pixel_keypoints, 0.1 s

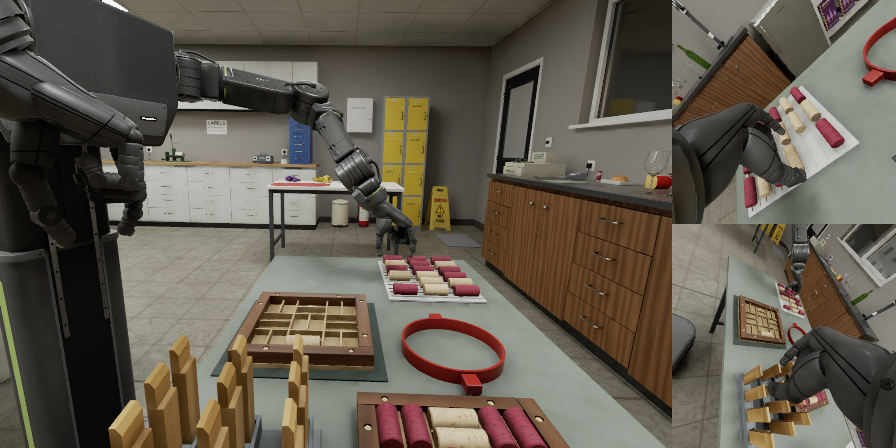R -183 2 260, -1 98 21, 64 -15 75, 15, tips 12 20 104, 13 60 105, 5 36 62, -9 34 55, -18 32 50. L 133 63 760, -2 98 21, -100 -3 1, 37, tips 13 -5 105, 12 -73 105, 6 -37 62, -8 -34 56, -18 -33 50. Base. Camera 301, 2 -98 -21

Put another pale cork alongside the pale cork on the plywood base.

R237248501236507507283497494t500500500i500500500m500500500r500500500l501500499 L566470539549546538577547538t500500500i500500500m500500499r500500500l500500499 B500500500
